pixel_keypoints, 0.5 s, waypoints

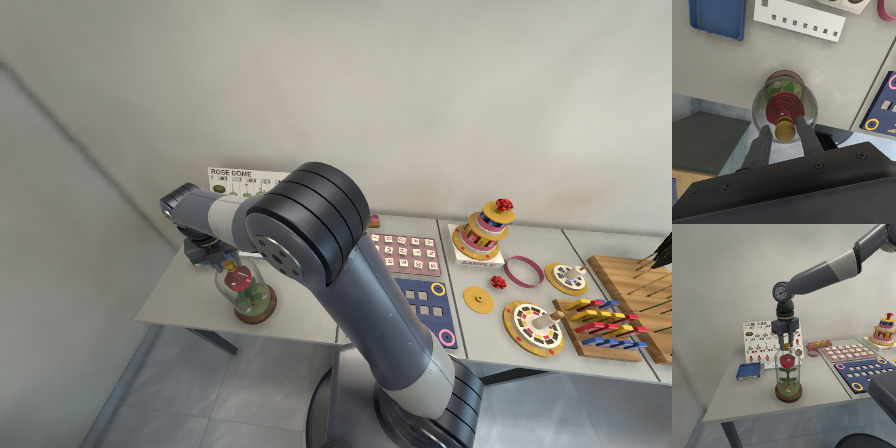R -285 107 618, 0 64 77, 92 -31 26, 37. Base. Head 6 50. Camera 824, 0 -64 -77

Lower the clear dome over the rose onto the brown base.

R365503422369556429402540440 B500500500
